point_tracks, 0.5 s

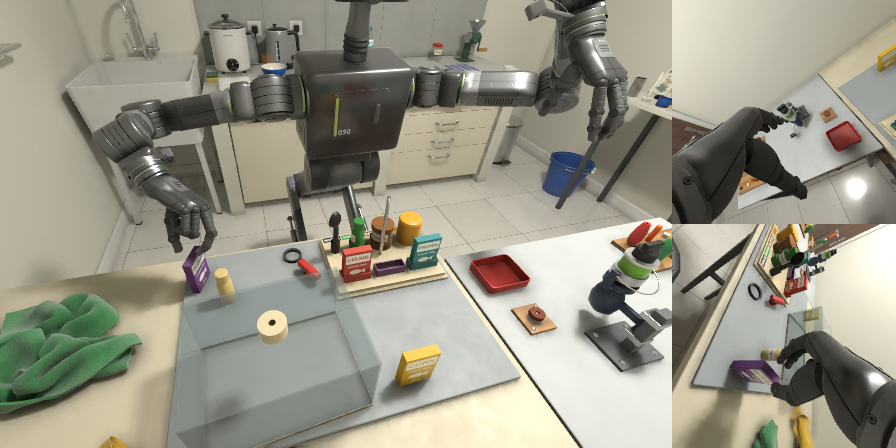R -284 44 620, -6 98 20, 100 7 -4, 30, tips 15 25 125, 24 69 125, 6 70 125, -10 40 66, -21 39 59. L 438 -192 601, -2 77 64, -31 -61 73, 96, tips 15 12 123, 21 -106 124, 4 -106 125, -13 -107 122, -28 -104 102. Base. Camera 550, 2 -77 -64
0: (186.6, 183.6, 0.596)
1: (176.3, 244.7, 0.621)
2: (201.4, 246.5, 0.619)
3: (0.015, 0.025, 0.125)
4: (0.024, 0.069, 0.125)
5: (0.006, 0.070, 0.125)
6: (-0.010, 0.040, 0.066)
7: (-0.021, 0.039, 0.059)
10: (603.5, 49.4, 0.524)
11: (543.6, 109.8, 0.643)
12: (595.6, 133.2, 0.558)
13: (0.015, 0.012, 0.123)
14: (0.021, -0.106, 0.124)
15: (0.004, -0.106, 0.125)
16: (-0.013, -0.107, 0.122)
17: (-0.028, -0.104, 0.102)
base: (0.000, 0.000, 0.000)

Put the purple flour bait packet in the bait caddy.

0: (189.9, 194.4, 0.611)
1: (180.8, 253.7, 0.636)
2: (203.2, 255.3, 0.634)
3: (0.015, 0.029, 0.124)
4: (0.024, 0.068, 0.125)
5: (0.006, 0.068, 0.125)
